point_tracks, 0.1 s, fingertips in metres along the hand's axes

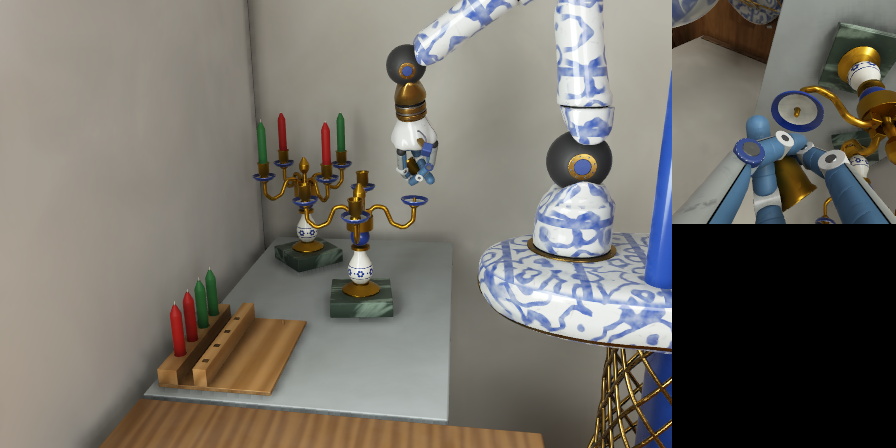R 172 -86 1282, 17 84 52, -93 -5 37, 27, tips 0 15 138, -16 17 140, 4 -26 132. Base. Camera 1395, -3 -95 -30
0: (412.2, 128.5, 1.219)
1: (429.1, 181.8, 1.273)
2: (407.0, 181.3, 1.290)
3 thumb: (0.000, 0.015, 0.138)
4 index: (-0.016, 0.017, 0.140)
5 middle: (0.004, -0.026, 0.132)
base: (0.000, 0.000, 0.000)

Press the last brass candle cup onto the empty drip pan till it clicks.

0: (412.4, 125.9, 1.213)
1: (438.1, 179.8, 1.260)
2: (398.6, 178.9, 1.291)
3 thumb: (0.000, 0.033, 0.119)
4 index: (-0.039, -0.023, 0.096)
5 middle: (0.036, -0.021, 0.105)
